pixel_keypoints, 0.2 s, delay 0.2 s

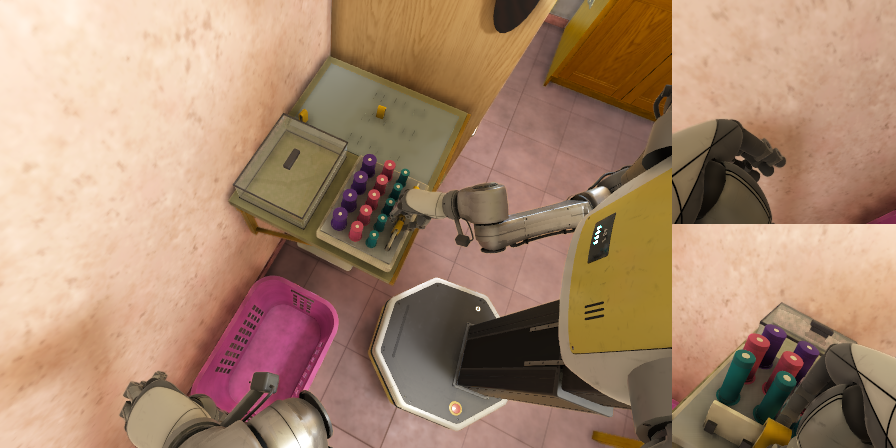R 163 0 932, -26 43 87, -86 -50 -1, 5, tips 16 34 134, 17 64 135, 7 48 68, -11 46 60. L -198 246 509, -3 37 93, 94 34 -11, 104, tips 9 10 133, 25 -112 135, 6 -113 135, -11 -113 131. Base. Camera 950, 3 -37 -93

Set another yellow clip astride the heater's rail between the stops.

R586464491569502492558493492t500499500i500502499m500500500r500499500 L322774500398787500320736500 B500500500
